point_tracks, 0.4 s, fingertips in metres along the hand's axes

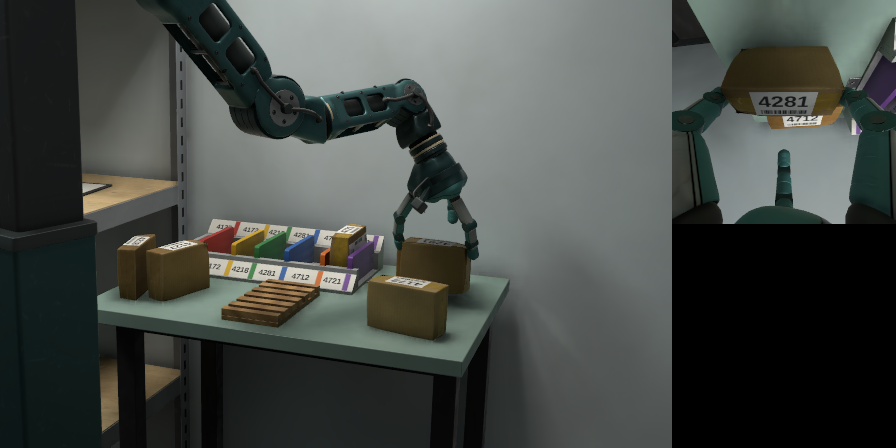R 184 17 1535, 15 82 56, -59 -38 71, 120, tips 0 -74 153, 63 36 153, -50 29 155. Base. Camera 455, 2 -98 -22
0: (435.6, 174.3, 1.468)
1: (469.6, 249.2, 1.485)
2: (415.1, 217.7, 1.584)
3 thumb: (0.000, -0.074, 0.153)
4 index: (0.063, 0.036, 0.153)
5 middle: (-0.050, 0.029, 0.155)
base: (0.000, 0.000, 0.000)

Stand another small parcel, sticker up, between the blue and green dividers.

0: (421.0, 127.1, 1.467)
1: (450.9, 199.3, 1.503)
2: (392.9, 175.8, 1.573)
3 thumb: (0.000, -0.065, 0.155)
4 index: (0.050, 0.029, 0.155)
5 middle: (-0.049, 0.028, 0.155)
